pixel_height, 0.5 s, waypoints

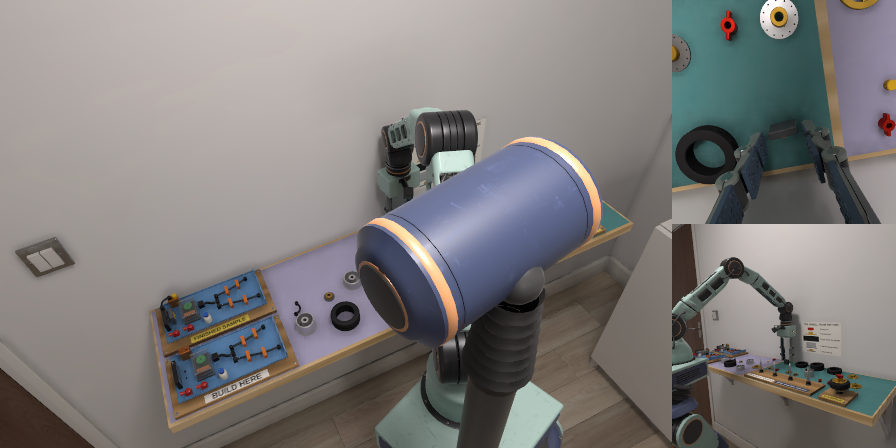R 76 963 983, 0 100 -1, -89 0 -45, 43. Base. Camera 1005, -8 70 71, 99 11 0

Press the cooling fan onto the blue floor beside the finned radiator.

R399220038500500500476 B500500500
